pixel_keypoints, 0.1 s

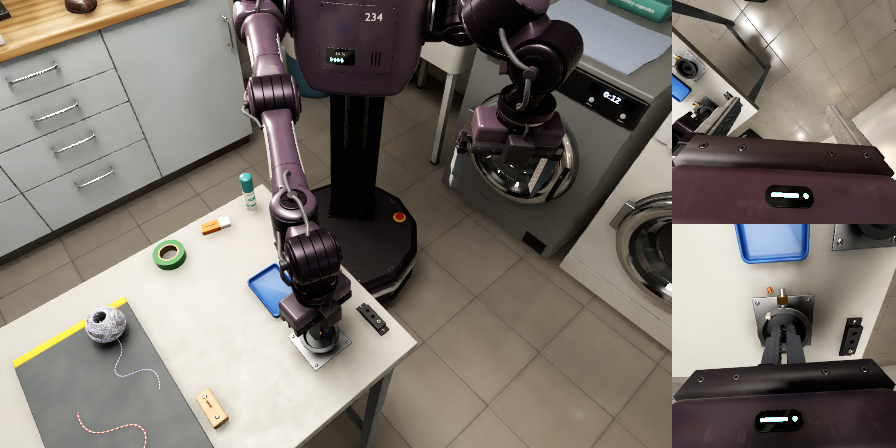R -30 182 777, 1 66 75, 76 -50 43, 6. L 243 -65 689, 0 62 79, 100 8 -6, 110. Camera 763, 0 -62 -79

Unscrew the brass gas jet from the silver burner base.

R479599500480664498484649500 L682342500699441500614431500
